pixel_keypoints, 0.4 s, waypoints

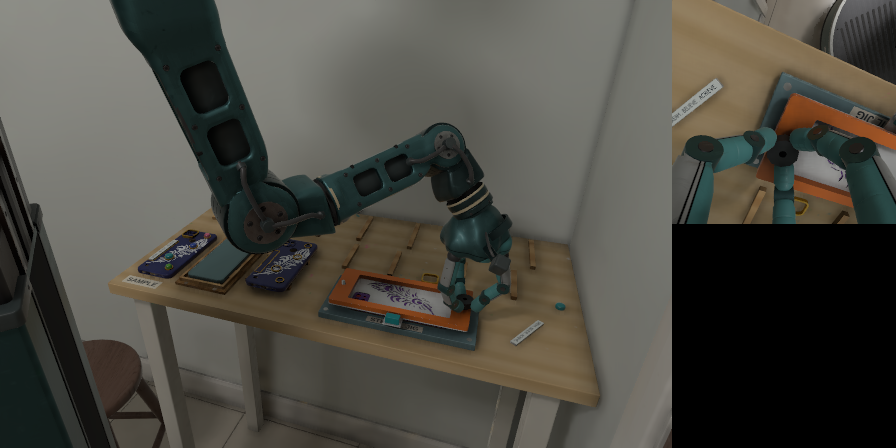R 201 118 715, 0 89 45, -90 -20 40, 19, tips 0 -16 152, 13 7 152, -20 11 152. Base. Camera 483, 0 -89 -46

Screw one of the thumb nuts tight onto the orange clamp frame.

R639509501636620493620603509t500527484i469482474m536479473
